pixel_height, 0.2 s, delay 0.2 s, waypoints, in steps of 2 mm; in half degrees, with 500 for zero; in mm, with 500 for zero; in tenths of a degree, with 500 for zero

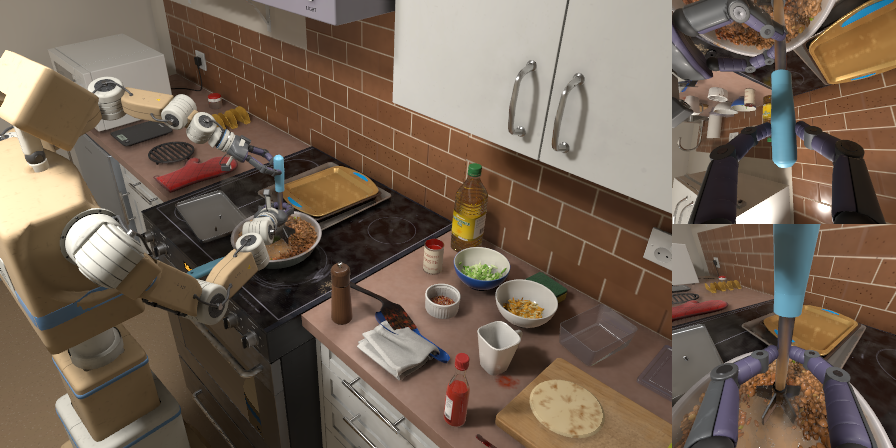R -190 903 1452, 14 25 96, 99 0 -15, 8, tips 0 -13 145, 0 12 146. L -190 782 1461, 82 57 5, -6 0 100, 22, tips 0 19 145, 0 -19 146. Base. Camera 1946, -2 56 83, 100 3 0

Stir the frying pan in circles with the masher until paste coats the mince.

R285218522500500501492t500528484i500456467 L281180583499499500485t500471485i500545471 B500500500
